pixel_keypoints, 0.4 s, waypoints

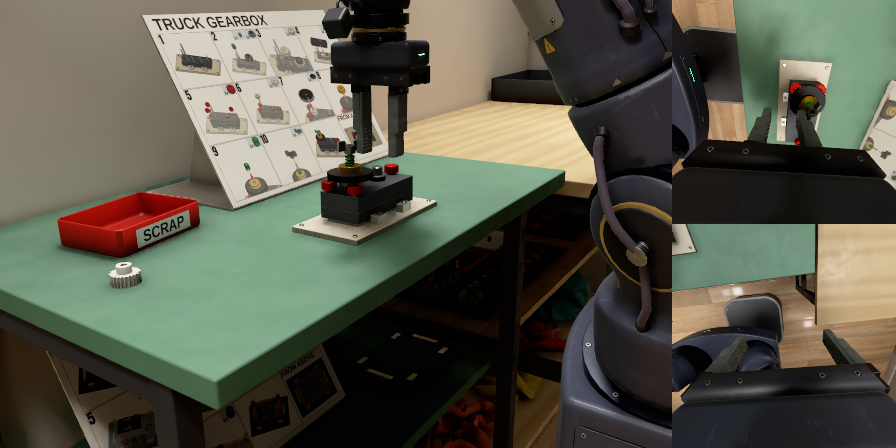R 384 -258 911, 3 95 31, 62 -26 74, 110. L 53 -96 799, 3 95 30, -78 -17 60, 35. Camera 263, -3 -95 -31

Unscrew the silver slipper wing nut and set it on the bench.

R784109500760223500789216500 L526228525508373525547380522
